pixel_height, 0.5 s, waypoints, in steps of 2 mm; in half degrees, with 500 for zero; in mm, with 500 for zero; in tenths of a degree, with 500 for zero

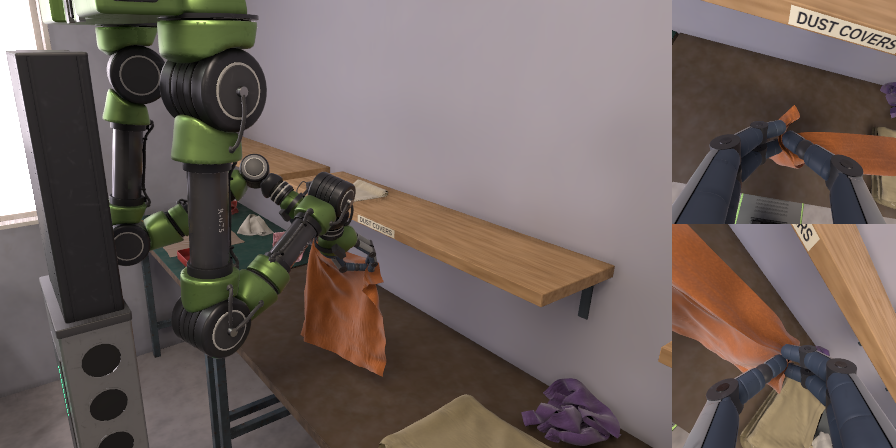R 70 488 1110, 60 69 40, 78 -61 -11, 0, tips 0 -6 143, 12 6 145, -12 6 145. L -50 487 1295, 47 83 31, 64 -8 -76, 0, tips 0 7 143, 12 -7 145, -12 -7 145. Base. Camera 1607, 0 33 94, 100 0 0

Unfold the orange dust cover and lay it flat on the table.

R366264559500500500501t500509496i500493496m500493497 L316235560500500500500t500491496i500508496m500509496 B484500500
